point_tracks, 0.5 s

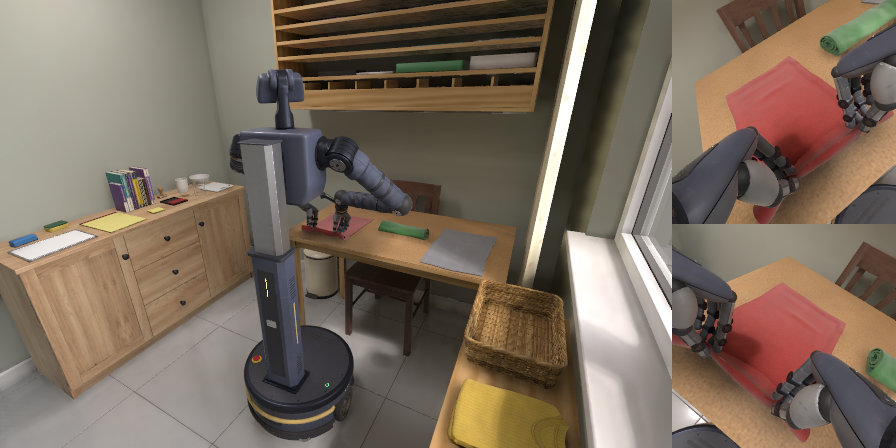R -3 32 1738, -27 92 28, 34 -18 92, 0, tips 16 35 126, 22 51 126, 4 50 127, -13 47 122, -28 49 109. L -120 9 1802, 9 99 8, -63 12 -76, 2, tips 18 -35 125, 22 -52 126, 4 -52 126, -13 -47 122, -27 -49 109. Base. Camera 788, -3 -92 -39
0: (340.8, 207.2, 1.704)
1: (333.7, 229.5, 1.728)
2: (335.1, 228.8, 1.747)
3: (0.016, 0.035, 0.126)
4: (0.022, 0.051, 0.126)
5: (0.004, 0.050, 0.127)
6: (-0.013, 0.047, 0.122)
7: (-0.028, 0.049, 0.109)
10: (310.1, 202.2, 1.792)
11: (310.9, 225.0, 1.793)
12: (313.8, 224.5, 1.810)
13: (0.018, -0.035, 0.125)
14: (0.022, -0.052, 0.126)
15: (0.004, -0.052, 0.126)
16: (-0.013, -0.047, 0.122)
17: (-0.027, -0.049, 0.109)
base: (0.000, 0.000, 0.000)

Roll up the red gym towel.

0: (341.7, 206.0, 1.712)
1: (334.1, 228.2, 1.731)
2: (335.4, 227.6, 1.750)
3: (0.017, 0.053, 0.120)
4: (0.021, 0.043, 0.123)
5: (0.004, 0.044, 0.124)
7: (-0.027, 0.050, 0.109)
10: (311.2, 200.9, 1.800)
11: (311.6, 223.5, 1.797)
12: (314.2, 223.2, 1.813)
13: (0.016, -0.050, 0.121)
14: (0.021, -0.044, 0.123)
15: (0.005, -0.047, 0.124)
16: (-0.012, -0.047, 0.121)
